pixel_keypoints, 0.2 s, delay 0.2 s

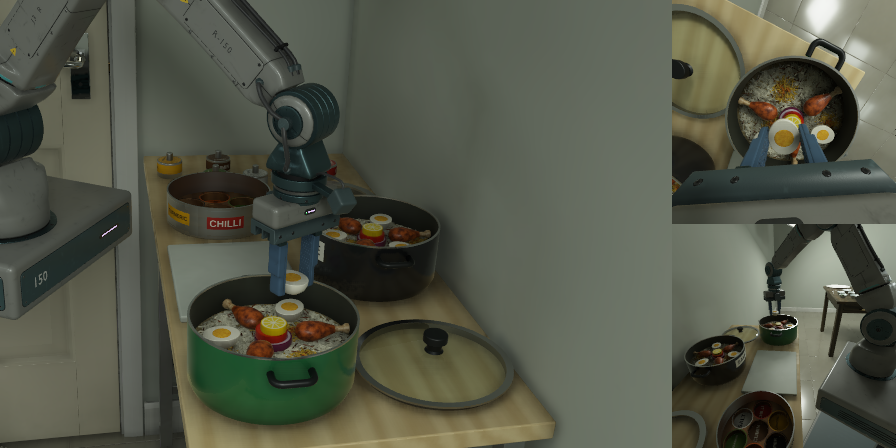R -57 73 1121, -8 91 40, -72 22 -66, 39. Base. Camera 668, 7 -92 -39

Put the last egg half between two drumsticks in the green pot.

R480499469489618469458637470 B500500500
